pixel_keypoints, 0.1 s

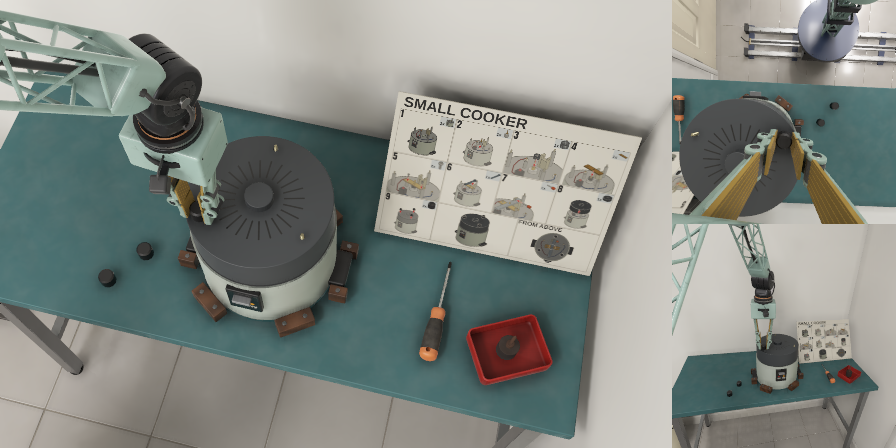R -222 -29 1266, 0 44 90, -95 -30 14, 28. Base. Camera 2141, 0 -44 -90

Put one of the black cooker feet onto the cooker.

R350416501378483499346461502 B500500500
